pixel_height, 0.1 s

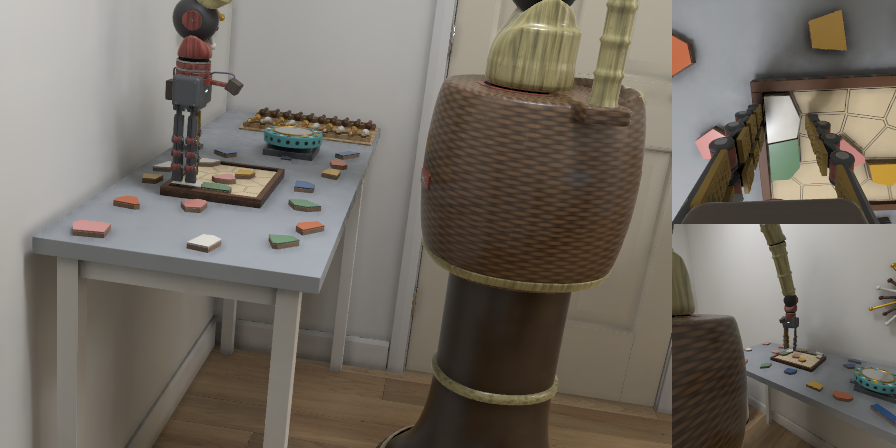R -240 406 1533, 0 100 0, 12 0 99, 46. Base. Camera 457, 3 30 95, 99 -10 0

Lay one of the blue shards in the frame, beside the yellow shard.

R189159061500499502530 B500500500
